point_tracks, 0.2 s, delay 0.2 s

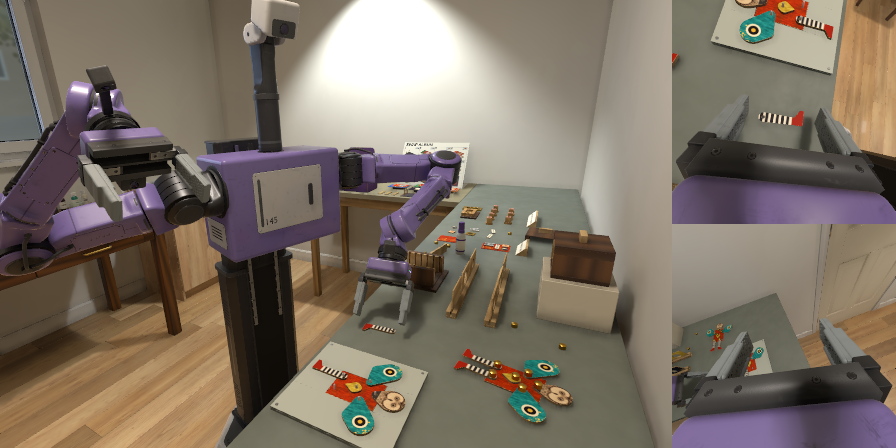R -211 -33 439, 66 61 -43, -68 24 -69, 94. L 97 201 807, -25 91 -33, -90 -10 42, 94. Base. Camera 472, -4 -96 -29
0: (120.5, 143.9, 0.491)
1: (204.5, 187.2, 0.478)
2: (108.2, 205.4, 0.399)
10: (389.5, 262.2, 0.847)
11: (354.9, 308.2, 0.831)
12: (403.5, 318.6, 0.783)
base: (0.000, 0.000, 0.000)

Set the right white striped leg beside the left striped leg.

0: (120.6, 144.0, 0.490)
1: (204.5, 187.3, 0.478)
2: (108.3, 205.5, 0.399)
10: (389.6, 270.9, 0.853)
11: (355.3, 316.7, 0.838)
12: (403.5, 327.5, 0.789)
